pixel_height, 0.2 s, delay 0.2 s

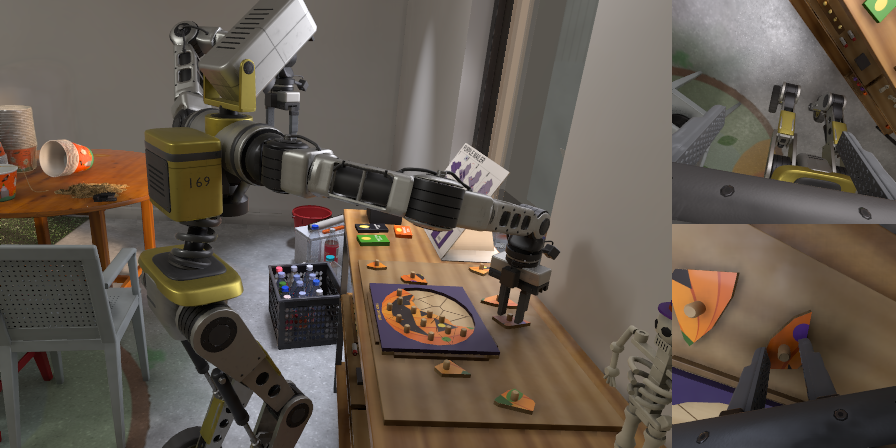R 404 512 904, 0 100 0, 63 0 -78, 30. L -141 239 1369, 0 100 0, 61 0 -79, 110. Base. Camera 549, 2 34 94, 100 -6 0

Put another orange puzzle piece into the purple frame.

R509313036 L280133310 B500500500
